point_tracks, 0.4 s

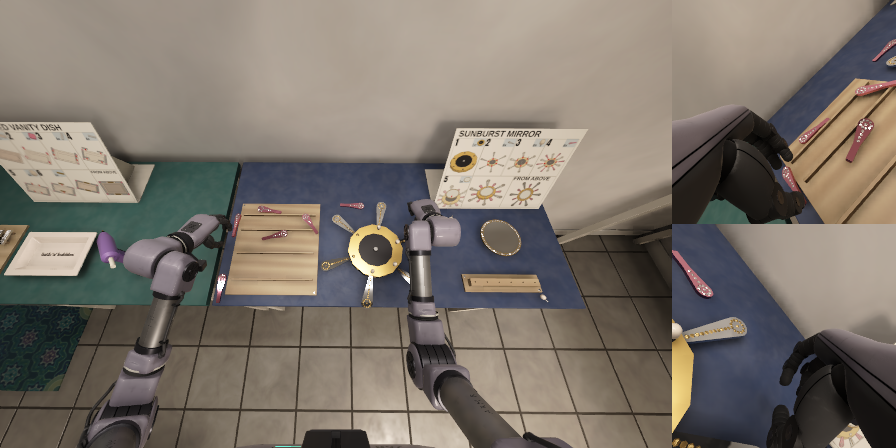R 285 -18 806, 18 29 94, -15 -94 31, 11, tips 16 28 109, 22 65 110, 5 44 74, -11 40 66, -27 38 60. L -351 36 698, 3 28 96, -26 93 -26, 34, tips 15 -22 125, 23 -72 125, 5 -71 125, -11 -40 66, -27 -38 59. Base. Head 0 66. Camera 786, 0 -41 -91
0: (420.1, 206.1, 0.693)
1: (415.3, 222.1, 0.801)
2: (413.0, 214.0, 0.811)
3: (0.016, 0.028, 0.109)
4: (0.022, 0.065, 0.110)
5: (0.005, 0.044, 0.074)
6: (-0.011, 0.040, 0.066)
7: (-0.027, 0.038, 0.060)
10: (198.7, 224.0, 0.583)
11: (219.1, 242.9, 0.691)
12: (225.9, 226.4, 0.705)
13: (0.015, -0.022, 0.125)
14: (0.023, -0.072, 0.125)
15: (0.005, -0.071, 0.125)
16: (-0.011, -0.040, 0.066)
17: (-0.027, -0.038, 0.059)
base: (0.000, 0.000, 0.000)
head: (0.001, 1.150)

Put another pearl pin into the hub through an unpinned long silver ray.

0: (438.1, 201.4, 0.700)
1: (423.6, 220.7, 0.805)
2: (426.3, 213.7, 0.816)
5: (0.005, 0.044, 0.075)
10: (198.8, 224.1, 0.583)
11: (219.2, 242.9, 0.691)
12: (226.0, 226.4, 0.705)
15: (0.005, -0.072, 0.125)
17: (-0.027, -0.038, 0.058)
